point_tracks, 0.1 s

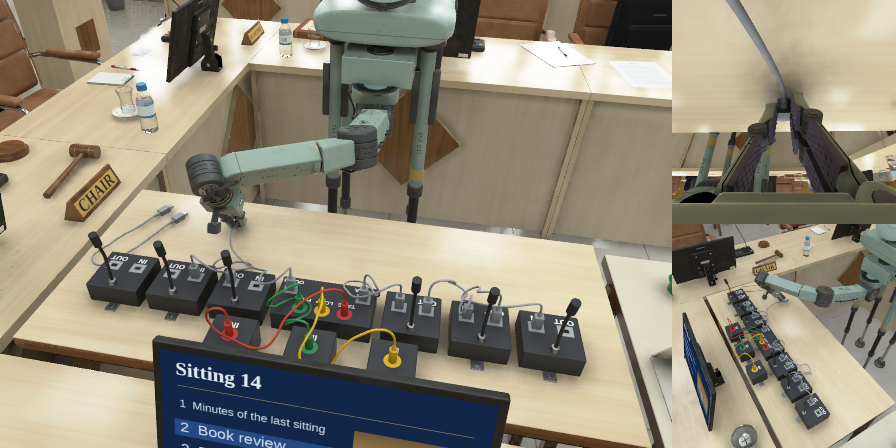R -243 -12 1348, 10 36 93, -98 -14 16, 14. Base. Camera 827, 1 -80 -60
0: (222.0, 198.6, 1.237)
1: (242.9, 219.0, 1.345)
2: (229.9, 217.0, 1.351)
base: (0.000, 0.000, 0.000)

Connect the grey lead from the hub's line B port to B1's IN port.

0: (220.6, 184.8, 1.226)
1: (239.1, 210.6, 1.330)
2: (231.5, 209.3, 1.335)
